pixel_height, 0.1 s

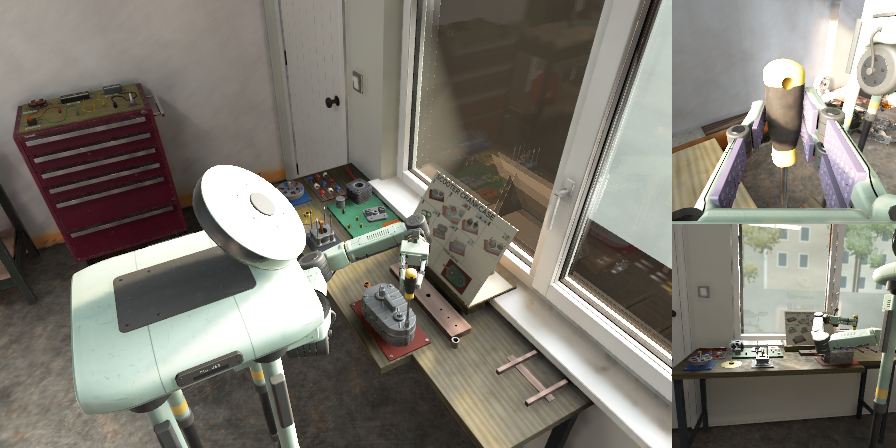R 172 940 967, -21 3 -98, -98 0 21, 32. Base. Camera 1209, -3 60 80, 100 4 0

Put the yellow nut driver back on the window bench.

R410275290500495500469 B500500500
